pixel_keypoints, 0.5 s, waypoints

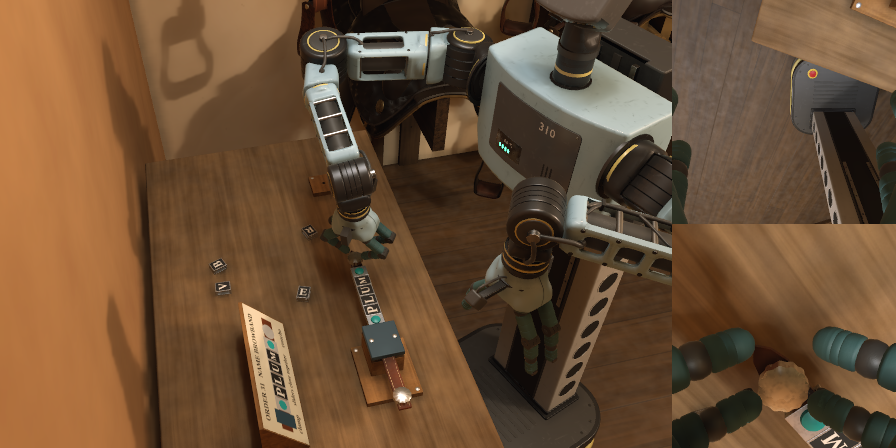R 46 51 1381, 10 57 81, 91 27 -31, 26, tips 19 -21 109, 19 21 109, -19 20 108, -19 -20 108. L 243 145 996, 2 72 70, -54 -58 61, 112, tips 19 66 131, 19 -66 131, -19 -66 131, -19 66 131. Base. Camera 1071, -1 -72 -70

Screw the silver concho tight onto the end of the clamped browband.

R519483500503547485517531510t500500500i500500500m500501501r500499501 L684567500639607500703700500 B500500500
